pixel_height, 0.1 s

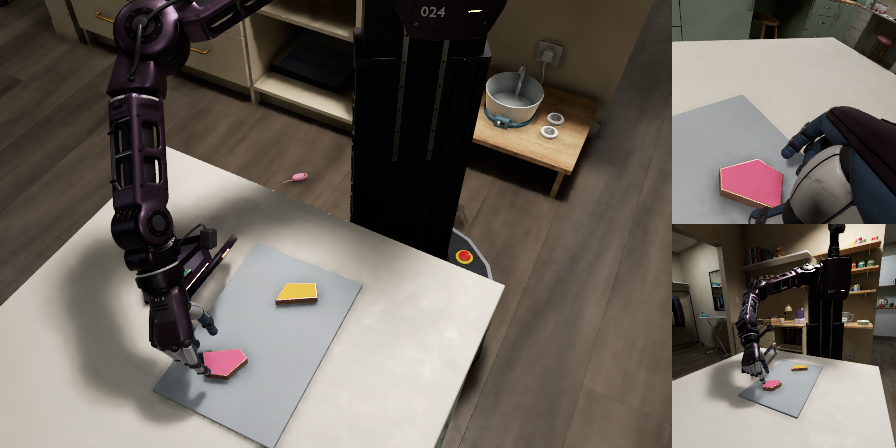R -184 807 434, 37 93 -1, -2 0 -100, 34, tips 13 7 104, 12 71 105, 5 37 62, -8 34 56, -18 33 50. Base. Camera 855, 0 77 64, 100 0 0

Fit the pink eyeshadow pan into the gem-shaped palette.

R217356035500500500499t500500500i500500500m500500499r500500500l501500499 B500500500
